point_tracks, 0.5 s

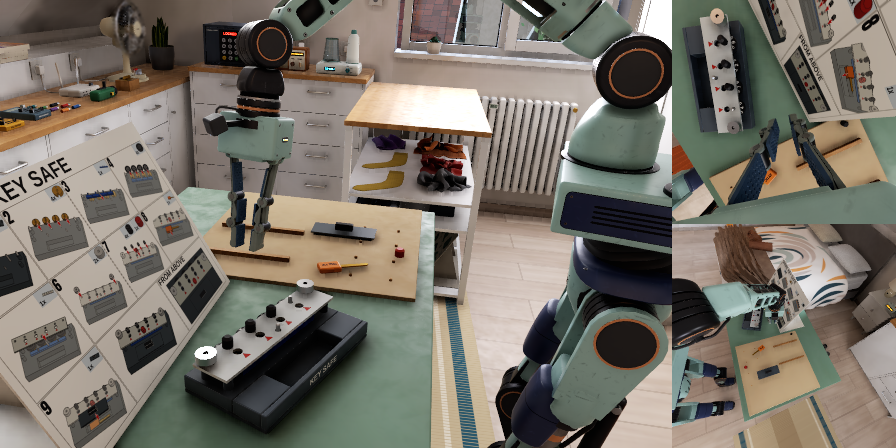R -135 16 857, -12 97 23, -93 -19 33, 21. Base. Camera 476, 5 -92 -40
0: (253.4, 155.8, 0.829)
1: (258.4, 236.3, 0.850)
2: (235.1, 231.0, 0.863)
base: (0.000, 0.000, 0.000)

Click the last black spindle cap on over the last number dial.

0: (223.0, 139.9, 0.925)
1: (230.1, 212.9, 0.941)
2: (206.2, 209.4, 0.950)
